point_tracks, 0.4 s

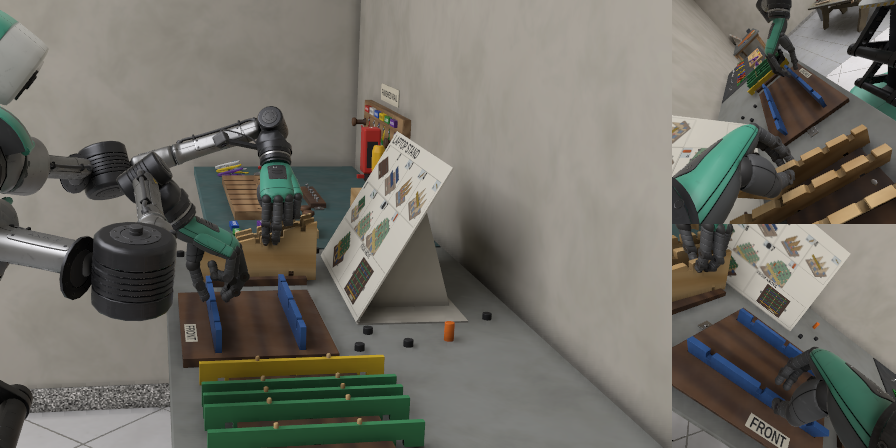R -190 107 1532, -3 95 32, 97 -5 24, 17, tips 15 31 125, 24 63 126, 7 63 125, -10 40 64, -21 39 58. L -123 23 1817, -3 97 22, -18 -23 96, 4, tips 15 -37 124, 24 -56 125, 6 -56 126, -10 -40 63, -21 -39 57. Base. Camera 531, 3 -97 -23
0: (213.9, 218.6, 1.493)
1: (202.4, 291.7, 1.527)
2: (226.1, 290.3, 1.536)
3: (0.015, 0.031, 0.125)
4: (0.024, 0.063, 0.126)
5: (0.007, 0.063, 0.125)
6: (-0.010, 0.040, 0.064)
7: (-0.021, 0.039, 0.058)
10: (270.1, 172.1, 1.790)
11: (268.3, 234.0, 1.828)
12: (269.8, 237.1, 1.805)
13: (0.015, -0.037, 0.124)
14: (0.024, -0.056, 0.125)
15: (0.006, -0.056, 0.126)
16: (-0.010, -0.040, 0.063)
17: (-0.021, -0.039, 0.057)
base: (0.000, 0.000, 0.000)

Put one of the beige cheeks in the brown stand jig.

0: (236.6, 207.1, 1.450)
1: (222.8, 284.6, 1.474)
2: (244.5, 280.9, 1.495)
3: (0.015, 0.030, 0.125)
5: (0.006, 0.063, 0.125)
6: (-0.010, 0.040, 0.066)
7: (-0.021, 0.039, 0.060)
10: (271.8, 154.2, 1.765)
11: (270.7, 217.7, 1.801)
12: (272.1, 220.1, 1.782)
13: (0.017, -0.054, 0.118)
14: (0.022, -0.048, 0.122)
15: (0.006, -0.048, 0.122)
16: (-0.010, -0.040, 0.059)
17: (-0.021, -0.040, 0.054)
